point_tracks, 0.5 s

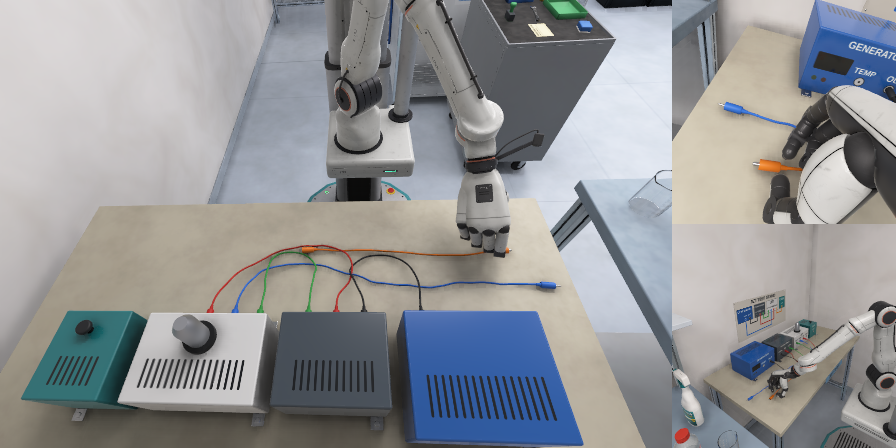R 399 43 784, 40 60 69, -24 80 -56, 10, tips 25 44 155, 25 90 157, 9 62 105, -14 57 94, -30 56 84. Base. Camera 1564, -6 -58 -81
0: (493.7, 209.8, 0.701)
1: (495.7, 235.5, 0.793)
2: (496.3, 245.5, 0.776)
3: (0.025, 0.044, 0.155)
4: (0.025, 0.090, 0.157)
5: (0.009, 0.062, 0.105)
6: (-0.014, 0.057, 0.094)
7: (-0.030, 0.056, 0.084)
base: (0.000, 0.000, 0.000)

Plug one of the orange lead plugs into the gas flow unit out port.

0: (509.1, 221.2, 0.700)
1: (497.9, 244.7, 0.802)
2: (498.5, 255.6, 0.784)
3: (0.025, 0.043, 0.155)
4: (0.024, 0.091, 0.157)
6: (-0.014, 0.058, 0.093)
7: (-0.030, 0.057, 0.084)
